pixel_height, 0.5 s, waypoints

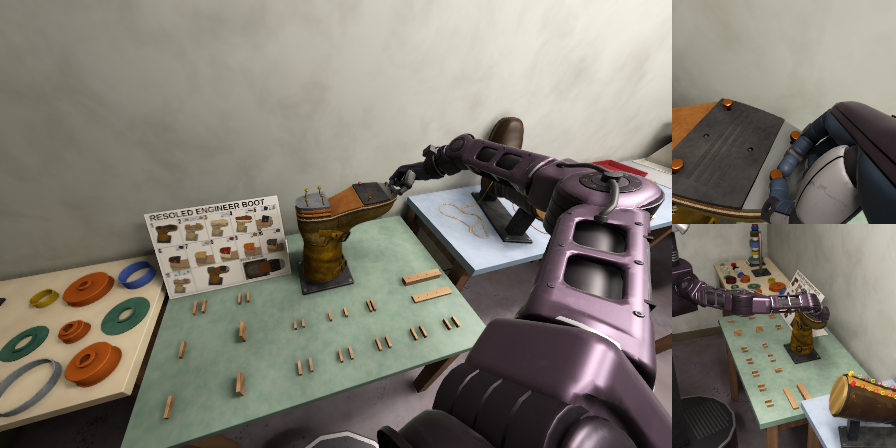R 159 349 546, -56 80 -22, -26 8 96, 0, tips 15 30 91, 16 46 92, 6 38 53, -8 36 48, -18 35 43. Base. Camera 682, 0 65 76, 100 0 0

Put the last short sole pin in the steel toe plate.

R391191332500500500507t500495500i499506500m500500502r500499501l501500501 B500500500
